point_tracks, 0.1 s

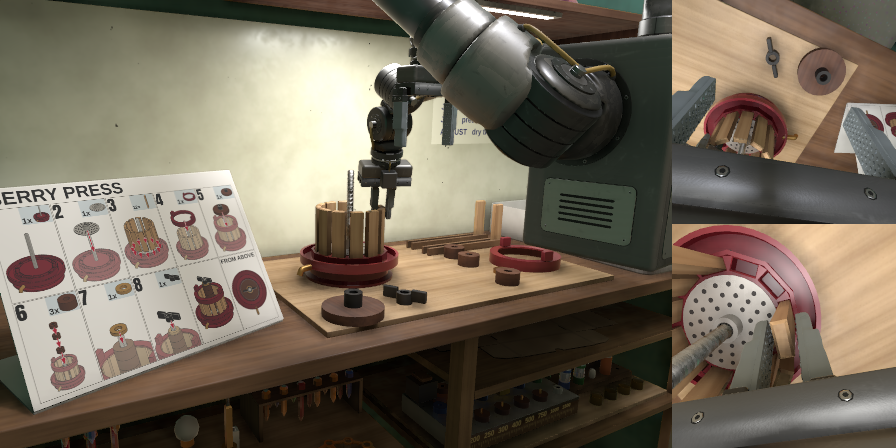R 102 -25 1195, -5 90 43, 99 -2 16, 21. L 156 -149 923, -1 98 20, -79 11 -60, 110. Base. Camera 1169, 2 -98 -20
0: (384.7, 161.8, 1.143)
1: (371.1, 212.2, 1.192)
2: (388.8, 211.9, 1.198)
10: (427.6, 67.0, 0.899)
11: (397.6, 138.7, 0.884)
12: (448.6, 137.6, 0.962)
base: (0.000, 0.000, 0.000)

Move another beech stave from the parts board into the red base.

0: (385.0, 153.5, 1.139)
1: (371.3, 204.4, 1.188)
2: (389.0, 204.1, 1.195)
10: (427.7, 66.9, 0.899)
11: (397.6, 138.6, 0.884)
12: (448.6, 137.5, 0.962)
